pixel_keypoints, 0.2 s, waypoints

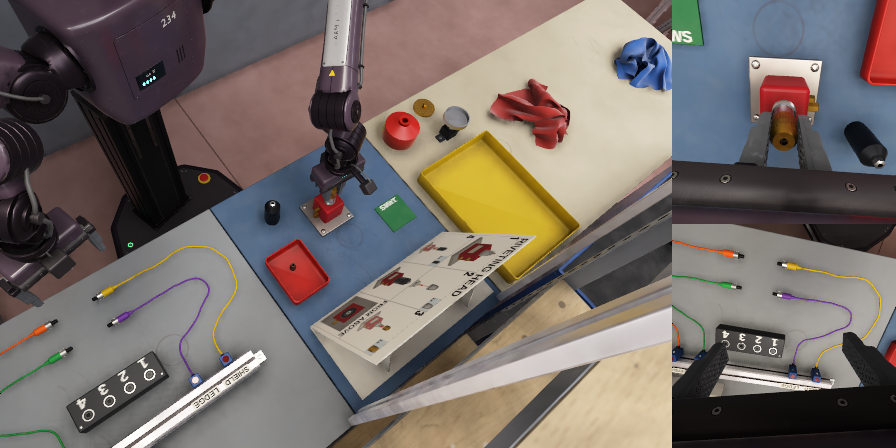R -428 75 752, -13 42 90, 60 -69 41, 110. L -9 -74 1094, -13 43 89, -81 47 -34, 23. Base. Camera 1061, 13 -43 -90

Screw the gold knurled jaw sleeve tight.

R199525500197614499265526500 L501408501490450506499450495 B500500500
